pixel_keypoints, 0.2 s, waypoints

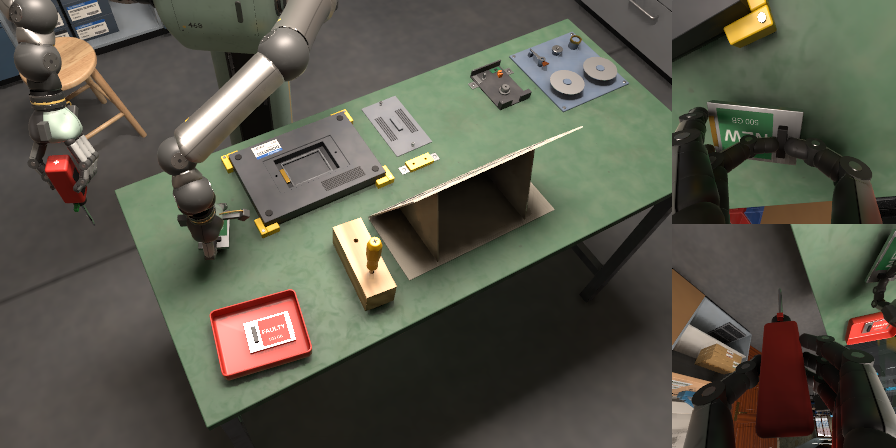R -530 -86 1145, 3 90 44, 100 -6 5, 36, tips 0 -28 144, 23 25 146, 0 26 146, -23 23 146. L -282 39 1329, -2 42 91, 7 91 -42, 5, tips 0 10 128, 23 -88 140, 0 -13 130, -23 -88 140. Base. Camera 1183, 1 -53 -85

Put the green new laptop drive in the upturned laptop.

R219345499223434500244432499t500523492i500487496m500486496r500489497 L365472487374512490374502487t500488492i500507504m500518488r500507504 B500500500
